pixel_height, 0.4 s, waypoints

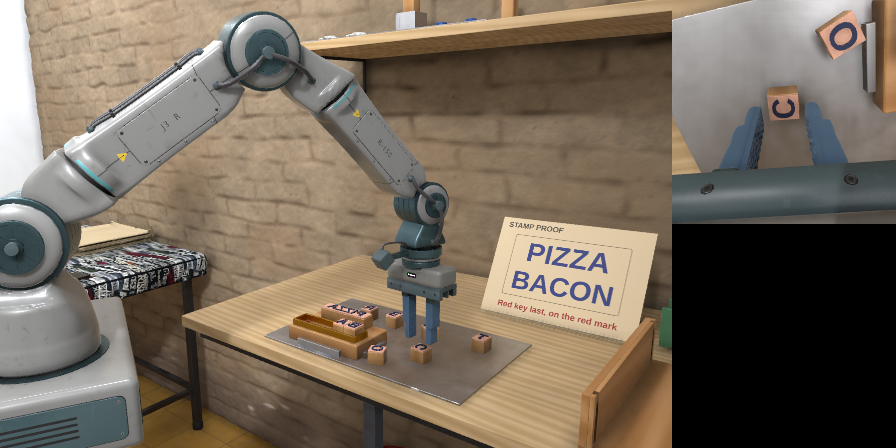R 135 379 905, 0 100 -2, -68 2 73, 34. Base. Camera 433, 0 20 98, 100 2 0

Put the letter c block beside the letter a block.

R420345031500500500500 B500500500
